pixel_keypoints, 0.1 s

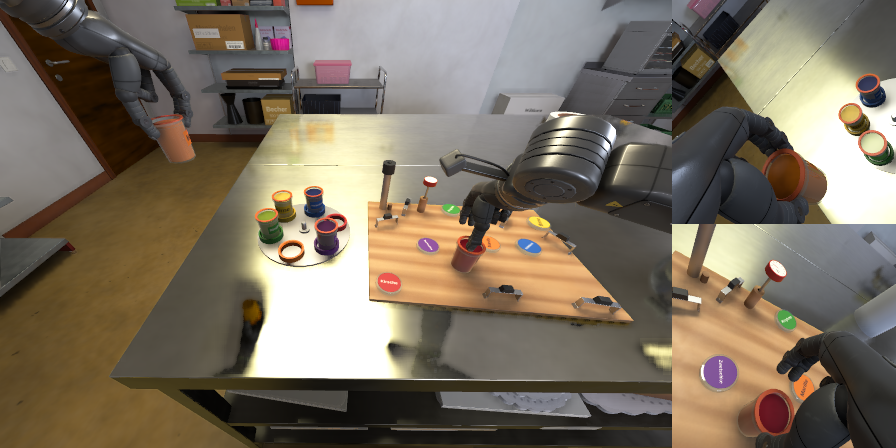R 261 14 460, 0 76 65, 32 -61 72, 61, tips 15 9 124, 23 84 125, 7 85 125, -10 41 66, -21 39 59. L -270 -160 377, 0 77 64, -25 62 -74, 42, tips 16 -19 124, 23 -75 125, 6 -76 125, -10 -43 56, -22 -42 51. Base. Head 0 30. Camera 417, 0 -76 -65

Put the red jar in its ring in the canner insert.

R668428495642532495638493495t500500500i500500500m500500500r500500499l500500500 L288202498319356514342342484t501479496i499511498m500511497r500500500l500500500 B500500500 E500499
